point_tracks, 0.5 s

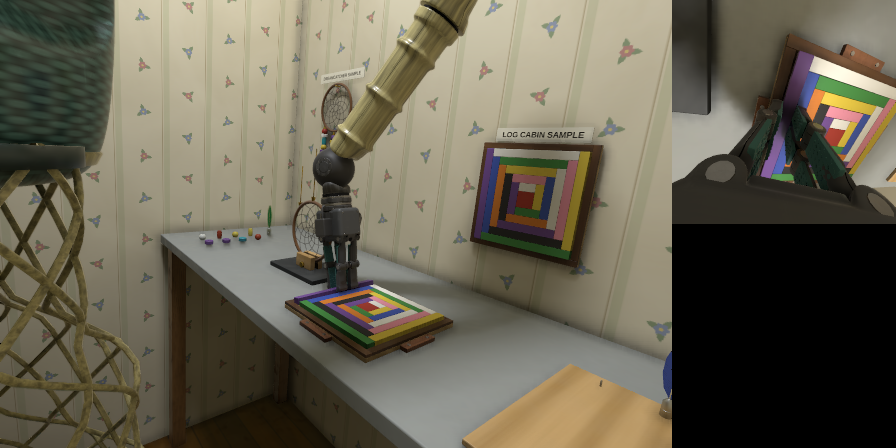R 13 116 748, 8 100 1, 63 -4 -78, 15. Camera 289, 8 -98 -18
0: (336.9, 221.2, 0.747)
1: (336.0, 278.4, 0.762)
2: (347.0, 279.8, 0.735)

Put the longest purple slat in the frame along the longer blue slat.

0: (337.1, 222.2, 0.753)
1: (334.5, 279.3, 0.768)
2: (349.0, 280.5, 0.732)
